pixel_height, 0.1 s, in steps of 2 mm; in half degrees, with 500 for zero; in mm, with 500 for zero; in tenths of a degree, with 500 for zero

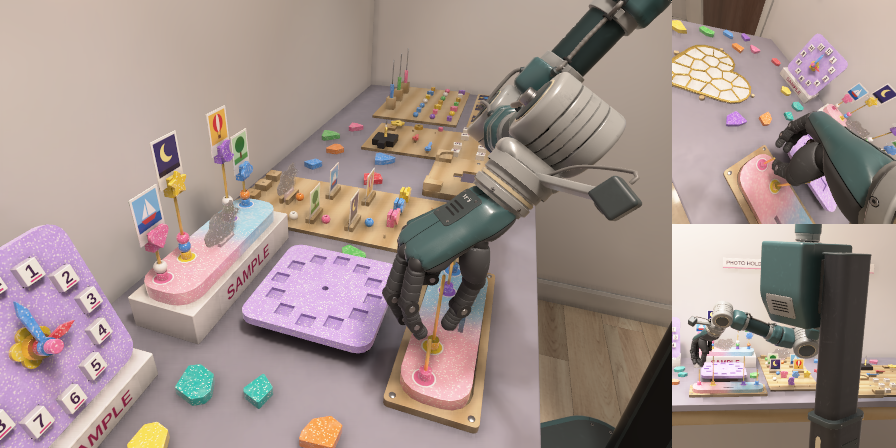R 103 324 346, -1 100 -8, -99 -2 -16, 18, tips 15 30 124, 24 63 125, 6 64 125, -10 40 66, -21 39 60. Base. Camera 1255, 0 52 86, 100 -1 0

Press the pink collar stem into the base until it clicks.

R429339451500500500501t500499500i500500500m500500500r499500499l500500500 B500500500
